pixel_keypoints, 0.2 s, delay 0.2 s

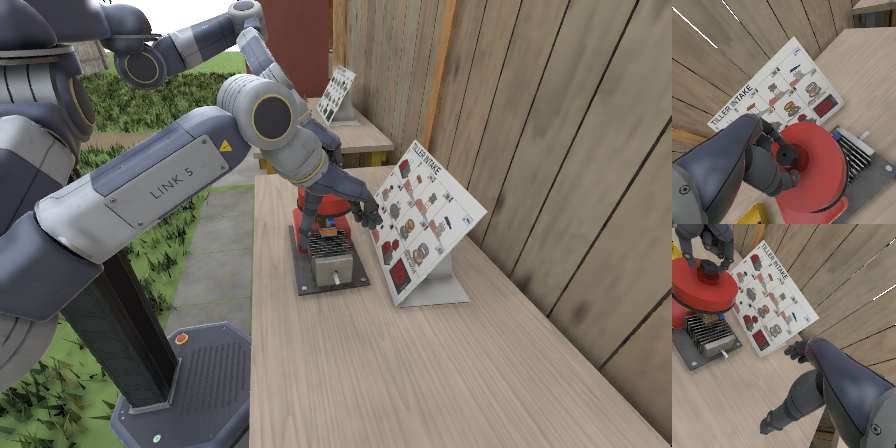R -3 9 497, -2 83 56, 80 -33 50, 96, tips 15 -12 123, 21 106 124, 4 107 126, -13 107 122, -28 105 102. L -28 -129 771, -2 83 56, -100 -2 0, 26, tips 16 -19 124, 14 -74 125, 7 -45 62, -10 -43 56, -22 -41 51. Base. Camera 606, 1 -83 -56

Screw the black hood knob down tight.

R498405499t501500500i500500501m500501499r500500500l500500500 L488354499482429476495419522t500500500i501500500m500501508r500502505l500501505 B500500500
